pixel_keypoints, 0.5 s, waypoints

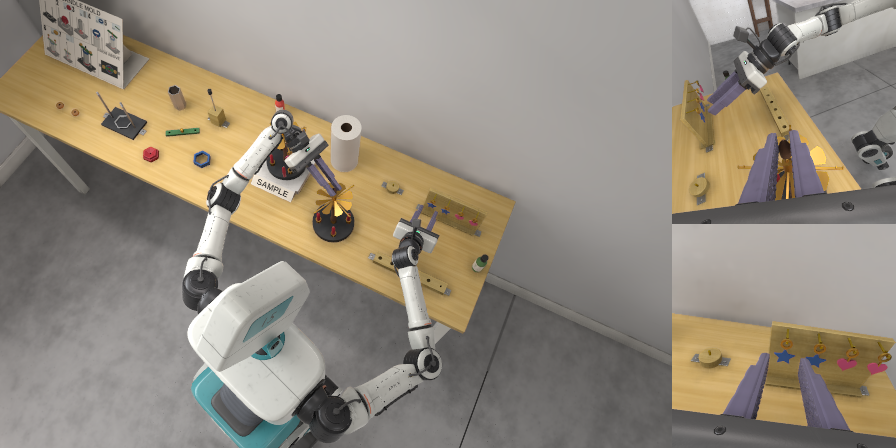R 301 -37 1677, 39 -52 76, 89 42 -17, 39. L -5 -106 1571, 59 75 30, -69 66 -31, 16. Base. Camera 1642, 2 -41 -91

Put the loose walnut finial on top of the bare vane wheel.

R580511500582476500598487500 L475407513494456514500448512 B500500500
